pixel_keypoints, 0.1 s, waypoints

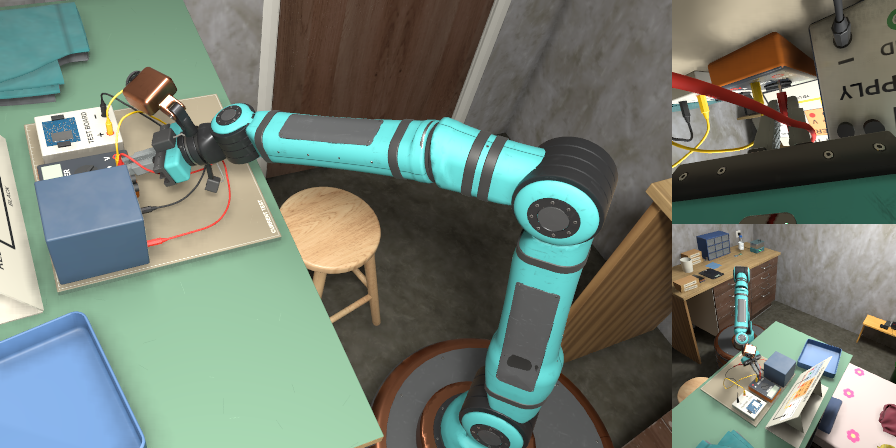R -378 -104 1183, -95 24 22, 5 78 -62, 10. Camera 986, 14 -62 -77

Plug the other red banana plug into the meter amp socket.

R351391504293410501292422507
